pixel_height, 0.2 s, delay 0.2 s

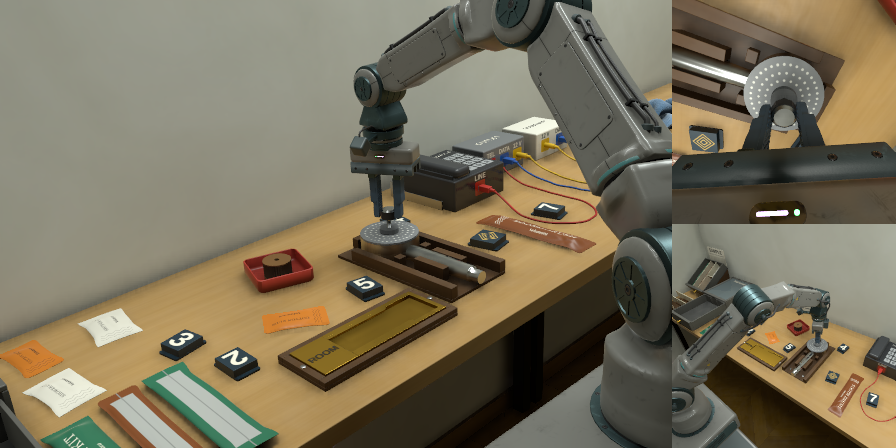R 52 483 1231, 1 100 1, -92 0 40, 27. Camera 571, -3 38 93, 100 8 0

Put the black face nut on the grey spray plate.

R387212083500499500495
